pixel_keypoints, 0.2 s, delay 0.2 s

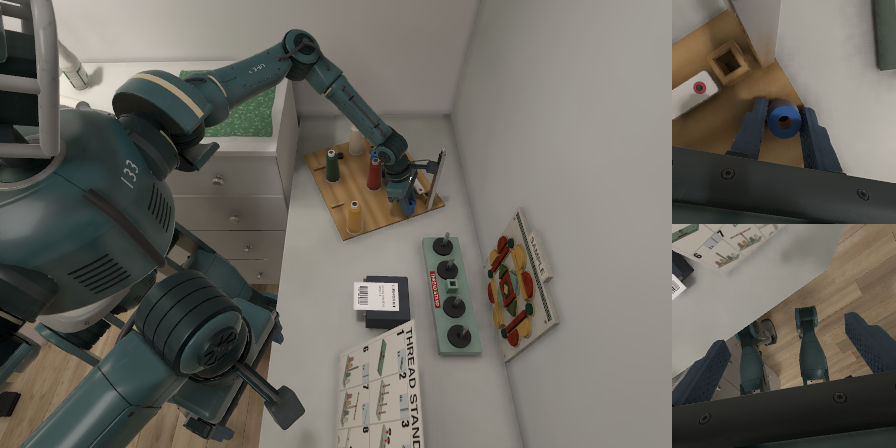R -106 194 460, 4 57 82, -41 76 -51, 110. L 207 -49 1041, 35 64 69, -40 76 -51, 31. Base. Camera 858, -4 -57 -82

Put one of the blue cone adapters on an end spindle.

R387690500 L563423492571479495575462491 B500500500
